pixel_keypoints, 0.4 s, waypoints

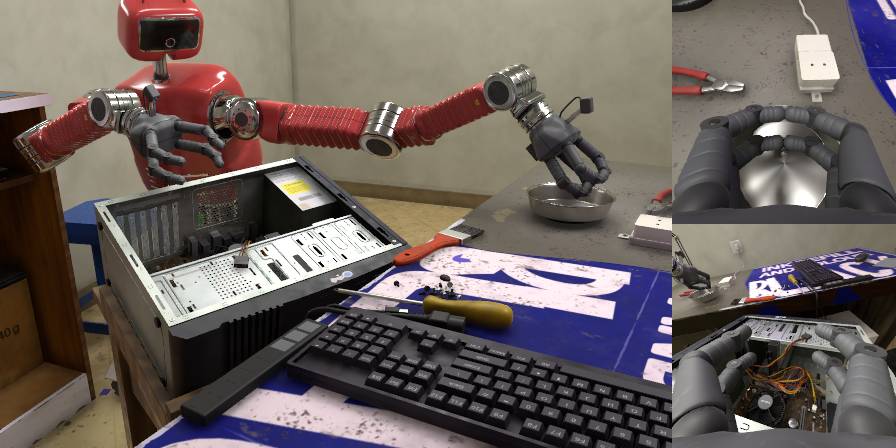R -236 -107 1040, 76 47 -44, -63 39 -68, 70, tips 18 -43 146, 18 43 147, -18 43 147, -18 -43 147. L 450 -60 1044, 59 79 -19, -61 27 -74, 0, tips 18 7 130, 18 -6 130, -18 -8 131, -18 8 131. Camera 1104, -2 -94 -33

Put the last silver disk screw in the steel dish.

R319363500383392502341419499t500499501i500500500m500500500r500500500 L713388505757470506760465506t500499500i500501500m500503499r500496498
